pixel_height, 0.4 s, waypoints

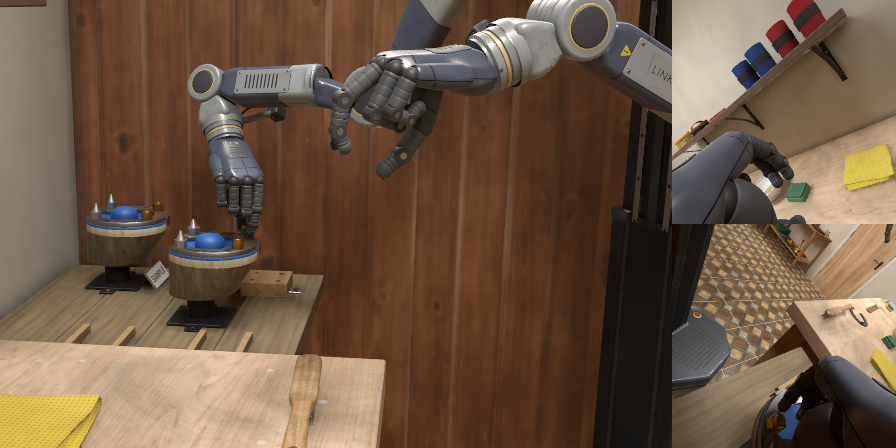R -137 353 1481, 0 100 0, 42 0 -91, 13, tips 15 27 124, 15 66 125, 7 44 74, -10 40 66, -22 39 59. L 31 141 899, -48 87 -13, 82 50 29, 36, tips 15 -21 125, 24 -72 125, 6 -72 125, -10 -40 66, -21 -39 59. Base. Camera 501, 0 23 97, 100 -2 0

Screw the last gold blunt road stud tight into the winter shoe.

R245224148500502500496t500503500i500497500m500500499r500500500l501500499 L365151361500500500499t500500500i500500500m500500500r500500499l500500500 B500500500
